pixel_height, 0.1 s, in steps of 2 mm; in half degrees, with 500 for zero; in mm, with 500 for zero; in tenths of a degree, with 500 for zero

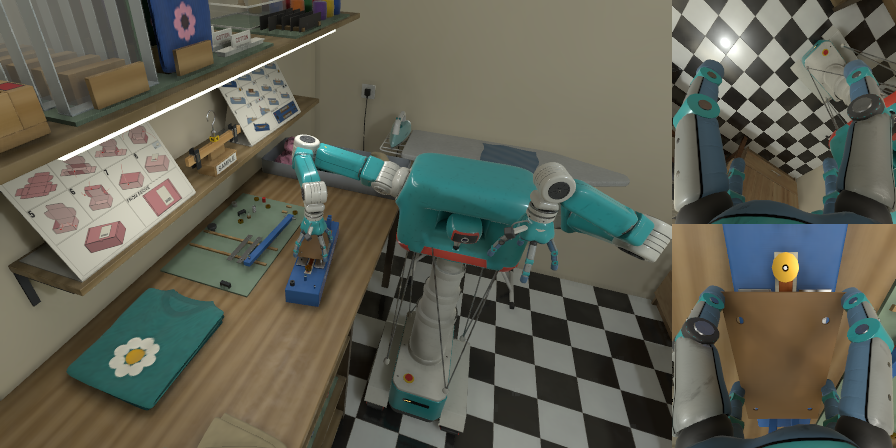R -45 839 1033, -1 100 -1, -58 0 81, 125, tips 0 -71 124, 69 0 124, 0 68 124, -71 0 123. L 479 610 729, 0 100 -1, -95 0 31, 126, tips 0 73 123, 73 0 123, 0 -73 123, -73 0 123. Base. Camera 1773, 2 58 81, 100 -4 0

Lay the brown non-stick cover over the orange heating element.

R313245468500500500485t499540503i447497500m494442495r561498498 L521257582500500500500 B500500500
